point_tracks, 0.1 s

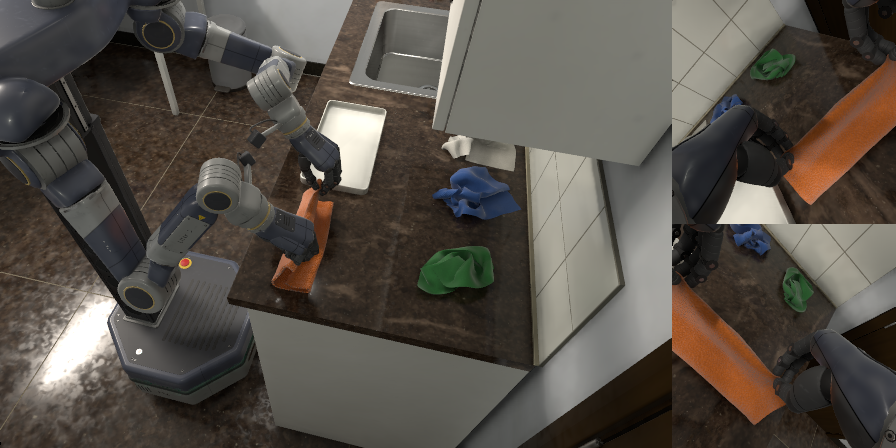R -81 58 913, -5 62 79, 100 3 4, 0, tips 17 43 121, 24 58 124, 6 56 123, -10 43 56, -22 42 51. L -41 -83 1027, -4 62 79, -90 -36 24, 0, tips 16 -45 121, 21 -61 125, 4 -58 125, -12 -56 122, -28 -58 109. Base. Camera 1761, 3 -62 -79
0: (292.1, 214.2, 0.819)
1: (288.4, 252.7, 0.913)
2: (298.7, 253.0, 0.913)
3: (0.017, 0.043, 0.121)
4: (0.024, 0.058, 0.124)
5: (0.006, 0.056, 0.123)
6: (-0.010, 0.043, 0.056)
7: (-0.022, 0.042, 0.051)
10: (317.2, 144.7, 0.932)
11: (312.5, 184.0, 1.029)
12: (320.6, 187.1, 1.024)
13: (0.016, -0.045, 0.121)
14: (0.021, -0.061, 0.125)
15: (0.004, -0.058, 0.125)
16: (-0.012, -0.056, 0.122)
17: (-0.028, -0.058, 0.109)
base: (0.000, 0.000, 0.000)

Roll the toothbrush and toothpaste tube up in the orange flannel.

0: (282.8, 211.0, 0.817)
1: (280.8, 249.9, 0.911)
2: (291.0, 250.0, 0.912)
3: (0.017, 0.050, 0.118)
4: (0.023, 0.052, 0.122)
5: (0.006, 0.052, 0.121)
6: (-0.011, 0.043, 0.055)
10: (309.3, 141.5, 0.931)
11: (305.6, 181.3, 1.027)
12: (313.7, 184.4, 1.022)
13: (0.016, -0.052, 0.118)
14: (0.021, -0.052, 0.122)
15: (0.004, -0.056, 0.123)
